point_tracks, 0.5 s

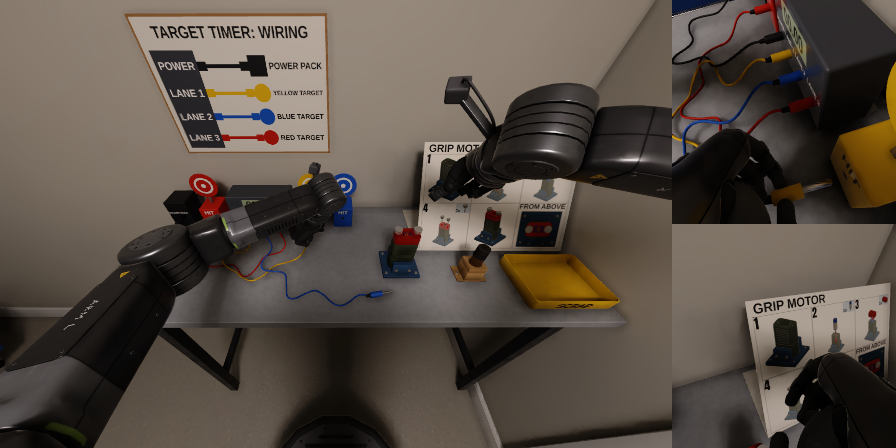R 205 -65 445, -33 43 84, 70 -48 53, 15, tips 17 26 106, 17 68 108, 7 43 74, -10 41 66, -21 39 59. L -71 29 671, 27 38 89, 94 -29 -16, 2, tips 17 -34 106, 19 -57 108, 7 -45 64, -10 -43 57, -22 -42 51. Base. Head 0 38. Camera 503, 0 -74 -67
0: (494.0, 147.1, 0.345)
1: (433.8, 193.9, 0.436)
2: (441.9, 186.9, 0.455)
3: (0.017, 0.026, 0.106)
4: (0.017, 0.068, 0.108)
5: (0.007, 0.043, 0.074)
6: (-0.010, 0.041, 0.066)
7: (-0.021, 0.039, 0.059)
10: (294.3, 216.4, 0.564)
11: (314.8, 231.7, 0.669)
12: (307.9, 233.8, 0.672)
13: (0.017, -0.034, 0.106)
14: (0.019, -0.057, 0.108)
15: (0.007, -0.045, 0.064)
16: (-0.010, -0.043, 0.057)
17: (-0.022, -0.042, 0.051)
base: (0.000, 0.000, 0.000)
head: (0.000, 0.664)

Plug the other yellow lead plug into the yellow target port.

0: (493.8, 147.0, 0.344)
1: (433.6, 193.9, 0.436)
2: (441.8, 186.8, 0.454)
10: (294.6, 215.0, 0.568)
11: (314.5, 230.1, 0.673)
12: (308.4, 232.1, 0.676)
13: (0.018, -0.037, 0.105)
14: (0.019, -0.054, 0.106)
17: (-0.021, -0.042, 0.051)
head: (0.001, 0.663)
